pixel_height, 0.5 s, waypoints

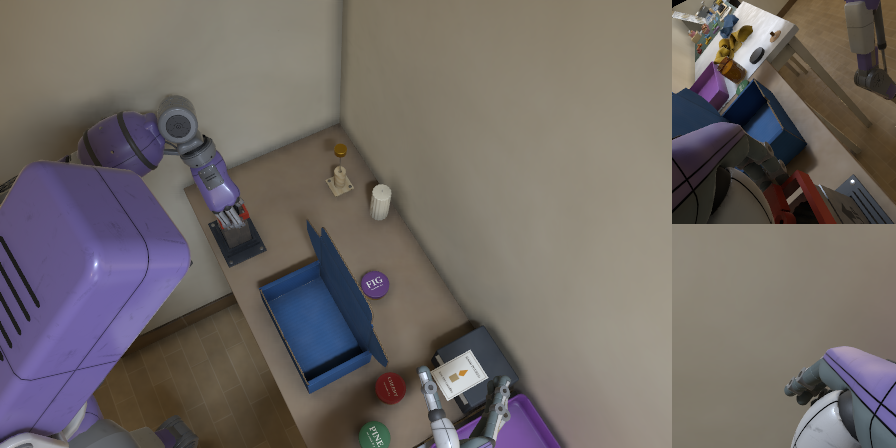R 181 791 182, 7 -9 99, 95 30 -4, 96, tips 15 -12 123, 21 106 124, 4 106 125, -13 107 122. L -203 1034 579, 14 97 19, -46 -11 88, 60, tips 16 -6 124, 23 -81 125, 5 -81 125, -10 -43 56. Base. Camera 1177, 1 89 46, 100 -1 0

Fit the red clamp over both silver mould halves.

L227210130500500500485t502458491i498522496m500522494r500500500 B500500500
